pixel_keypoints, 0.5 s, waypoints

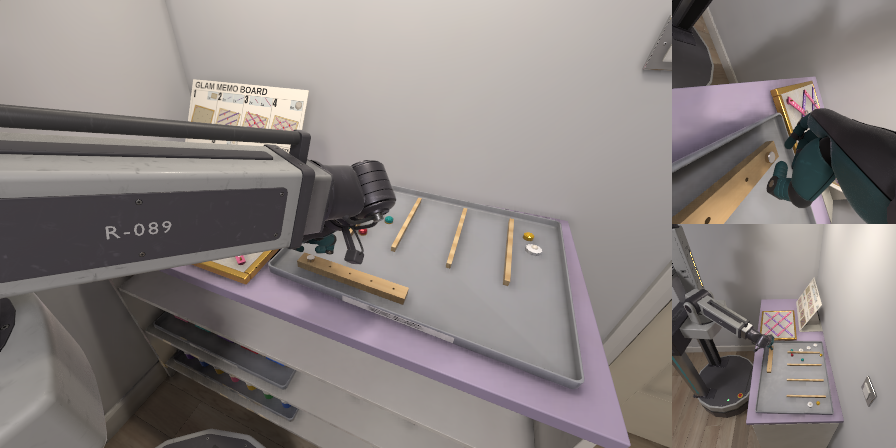R -52 54 630, 6 48 87, -99 -5 10, 7, tips 18 29 104, 18 66 105, 7 36 87, -9 32 78, -18 33 70. Base. Camera 458, -1 -81 -58

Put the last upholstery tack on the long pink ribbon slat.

R467512528482551524468550524t500500500i500500500m500500500r500500499l500500501 B500500500
